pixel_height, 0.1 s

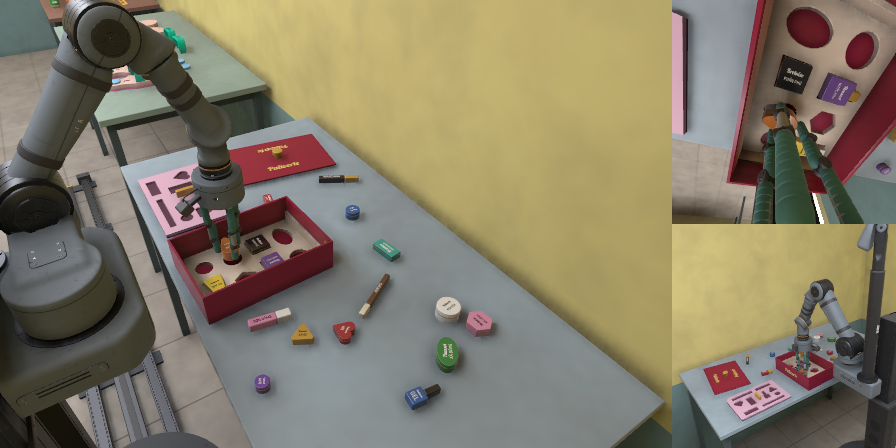R -239 703 790, -1 100 0, 100 1 8, 39. Base. Camera 755, 0 63 78, 100 0 0

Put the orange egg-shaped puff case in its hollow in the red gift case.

R230247049500500500494 B500500500
